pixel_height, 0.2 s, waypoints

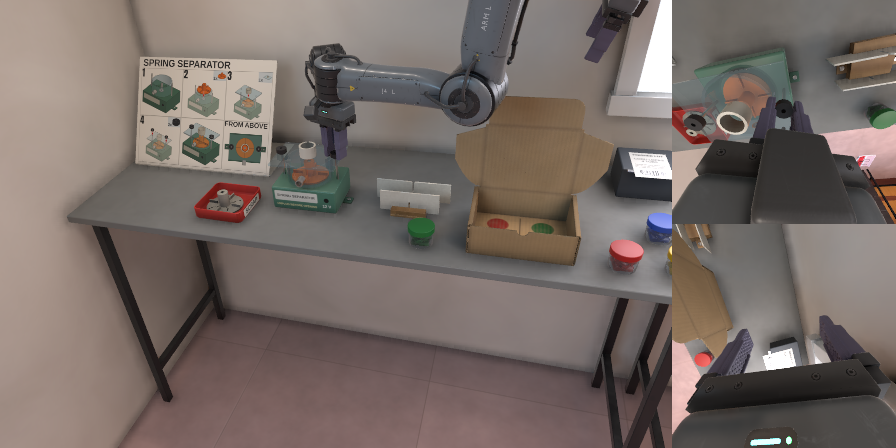R 512 362 1120, -22 94 26, 34 -17 92, 94. L -42 564 1103, 0 100 0, 78 0 -62, 24. Base. Camera 697, -4 57 82, 100 7 0

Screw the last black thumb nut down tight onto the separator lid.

L334151133500499500518 B500500500
